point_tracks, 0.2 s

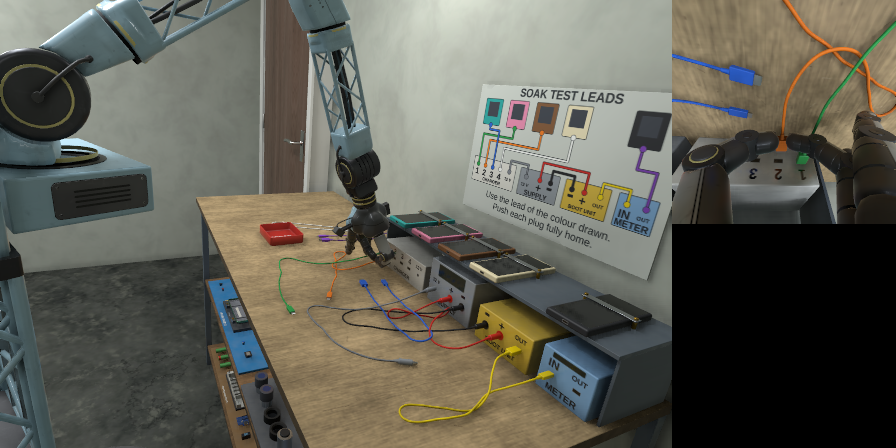R 109 98 1145, 21 85 49, -47 -36 81, 8, tips 0 -19 159, 30 102 174, 0 13 161, -30 95 177. Base. Camera 489, 7 -95 -32
0: (367.8, 221.5, 1.087)
1: (378.0, 261.1, 1.134)
2: (372.4, 256.7, 1.157)
3: (0.000, -0.019, 0.159)
4: (0.030, 0.102, 0.174)
5: (0.000, 0.013, 0.161)
6: (-0.030, 0.095, 0.177)
base: (0.000, 0.000, 0.000)

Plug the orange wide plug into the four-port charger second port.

0: (368.5, 221.1, 1.089)
1: (378.1, 260.0, 1.139)
2: (374.1, 256.9, 1.155)
3: (0.000, -0.007, 0.152)
4: (0.030, 0.108, 0.170)
5: (0.000, -0.005, 0.150)
